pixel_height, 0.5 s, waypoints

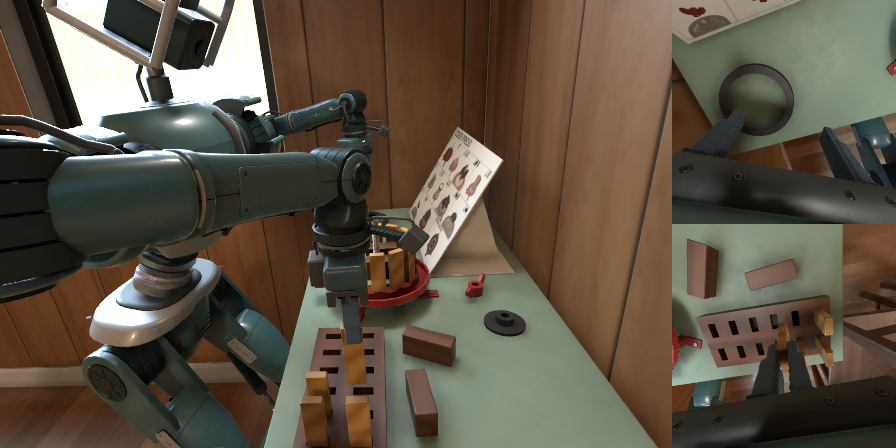R -9 326 431, 1 100 0, -2 0 -100, 11. L 34 311 1081, 1 100 -1, -57 0 -82, 91. Base. Camera 480, -4 38 93, 100 10 0

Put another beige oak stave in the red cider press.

R335258165501441500489 L358178169 B500500500
